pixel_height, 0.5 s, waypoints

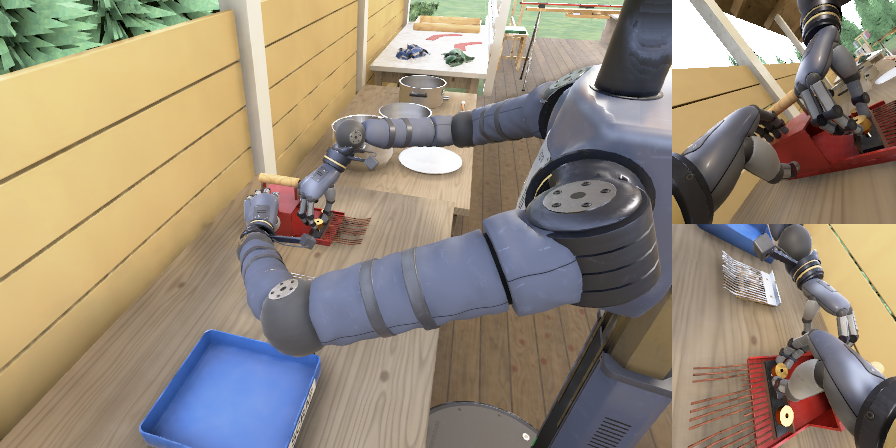R -45 581 847, -2 100 -1, -79 -2 -61, 19, tips 15 30 124, 24 64 125, 6 63 125, -10 43 56, -22 42 51. L -155 561 840, -5 69 72, 3 72 -69, 48, tips 15 -15 124, 22 -78 125, 4 -78 125, -12 -79 122, -28 -81 109. Base. Camera 628, 0 57 82, 100 0 0

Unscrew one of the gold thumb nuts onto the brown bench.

R318214060499505499484t500507498i499497499m500496498r500499500l501500500 L273220052496500499485t500501500i499501501m501520496r500499500l500500500 B500500500
